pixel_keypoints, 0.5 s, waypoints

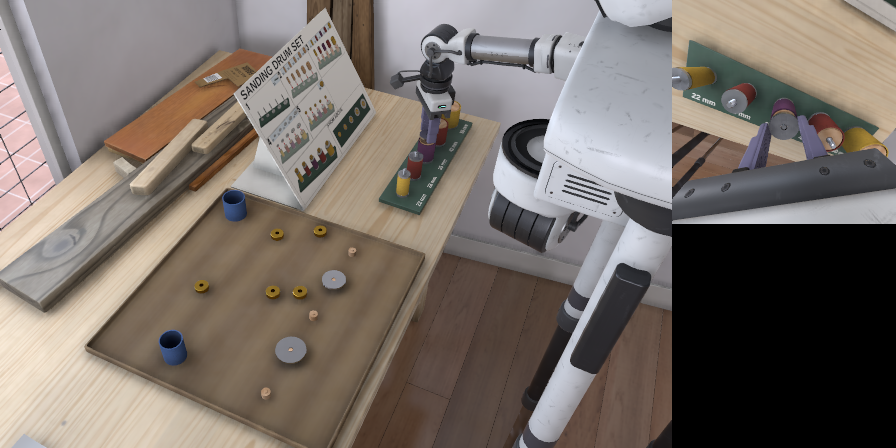R 215 -215 1444, -1 71 70, -19 -69 70, 38. Base. Camera 952, 1 -71 -70

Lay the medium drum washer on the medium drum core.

R596302506595381503585354509
